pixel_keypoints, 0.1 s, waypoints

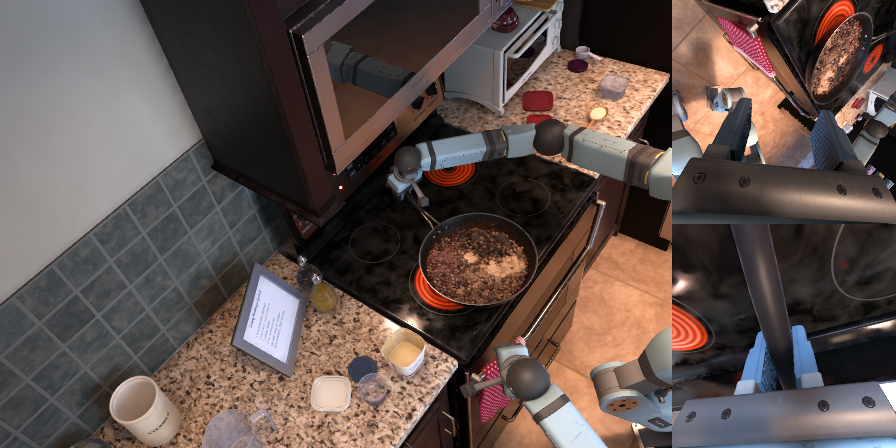R 200 -99 1851, 0 46 89, -78 56 -29, 19. L 356 294 1277, 5 7 100, -16 -98 8, 61. Camera 1450, -18 -64 -74

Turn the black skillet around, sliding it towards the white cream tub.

R557436487553465486549471487 L671775512652712503656760517
